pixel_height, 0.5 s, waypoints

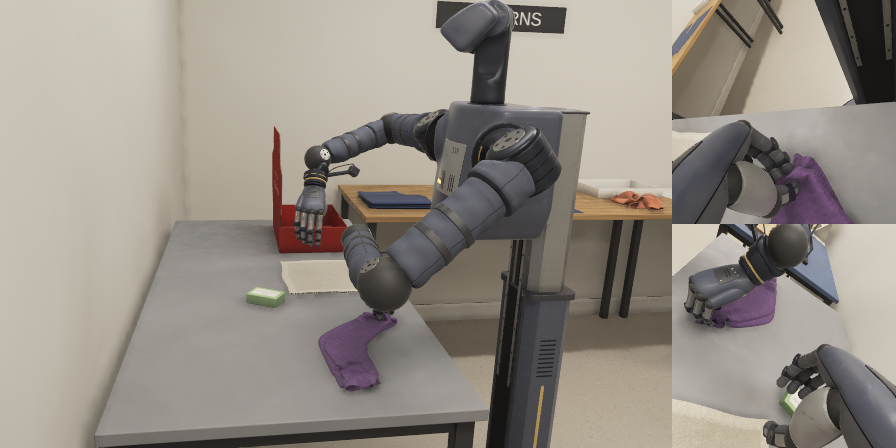R -37 433 1506, 0 100 0, -9 0 -100, 40, tips 15 19 124, 21 74 125, 4 75 126, -13 75 121, -28 76 110. L 130 570 1333, -5 100 -5, -67 -7 -74, 6, tips 15 -36 124, 21 -58 125, 4 -56 125, -12 -52 122, -28 -54 109. Base. Camera 586, 1 25 97, 100 -3 0

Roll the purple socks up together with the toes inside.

R315237153500500500501t500500500i500500500m500500500r500500500l500500500 L381314016501500499495t500498501i500507501m500507500r500505500l500505500
